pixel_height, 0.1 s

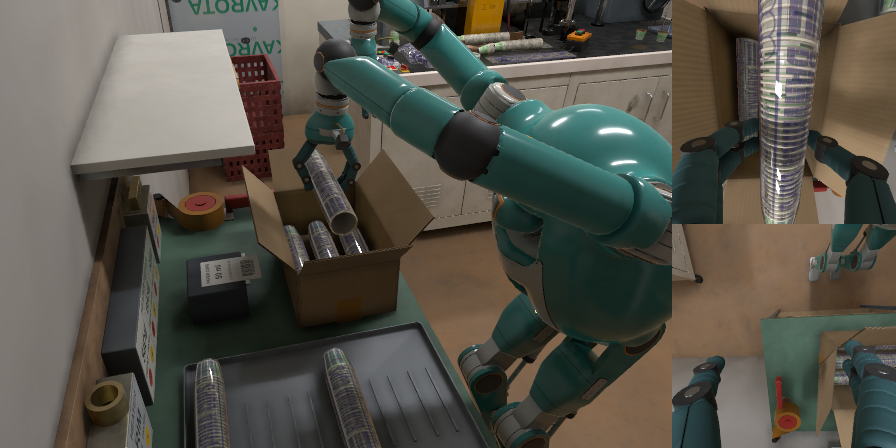R 57 444 1186, 0 100 2, 25 2 -97, 126, tips 0 -75 146, 12 74 147, -12 74 147. L -24 499 884, -9 100 -3, -96 -10 -25, 47, tips 0 32 145, 12 -32 146, -12 -32 146. Base. Camera 727, 0 56 83, 100 0 0

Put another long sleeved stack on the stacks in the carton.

R360098283t500500500i500500500m500500500 L324187216500500500485t500491498i500507499m500507499 B500500500
